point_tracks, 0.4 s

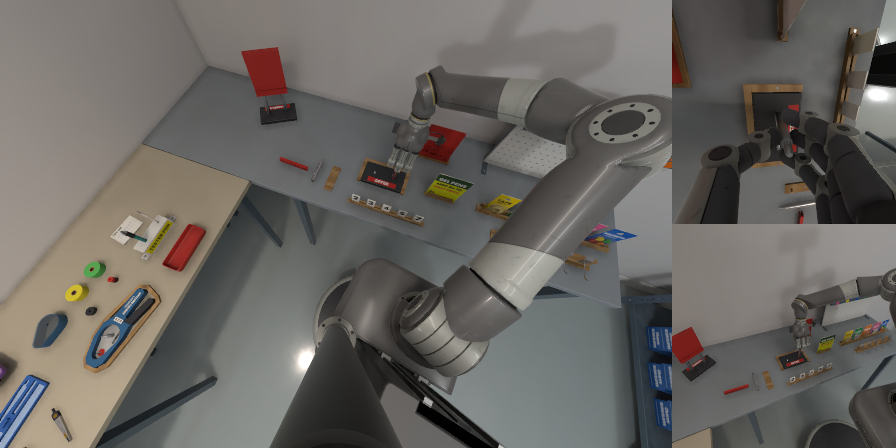R 239 -226 840, -6 49 87, -39 79 -47, 11, tips 0 -17 175, 30 5 176, 0 17 179, -30 5 176. Base. Camera 817, 0 -36 -93
0: (410.1, 136.3, 0.735)
1: (399.8, 160.0, 0.847)
2: (397.8, 165.4, 0.833)
3: (0.000, -0.017, 0.175)
4: (0.030, 0.005, 0.176)
5: (0.000, 0.017, 0.179)
6: (-0.030, 0.005, 0.176)
base: (0.000, 0.000, 0.000)

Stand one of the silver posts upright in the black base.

0: (408.7, 138.9, 0.731)
1: (399.8, 159.7, 0.848)
2: (397.1, 166.6, 0.834)
3: (0.000, -0.020, 0.175)
4: (0.030, 0.008, 0.176)
5: (0.000, 0.020, 0.179)
6: (-0.030, 0.008, 0.176)
